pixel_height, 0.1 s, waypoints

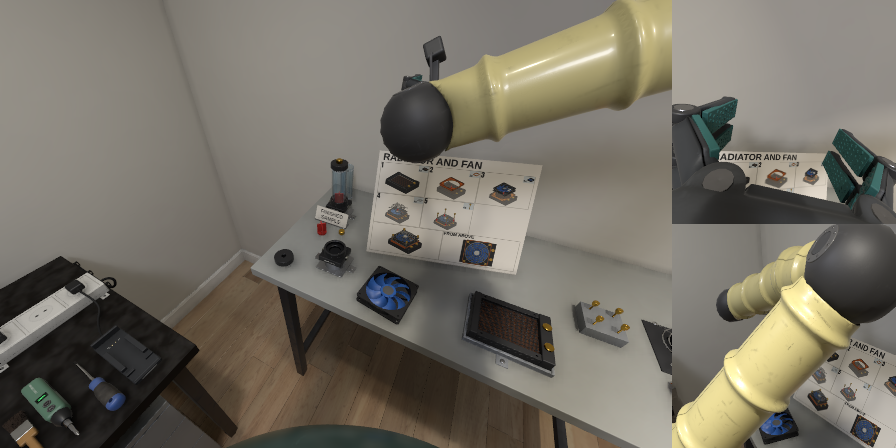R 206 126 517, 48 7 88, 88 2 -48, 112. Base. Camera 587, 0 64 77, 100 0 0

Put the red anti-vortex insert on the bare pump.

R449094461500500500500 B536501544
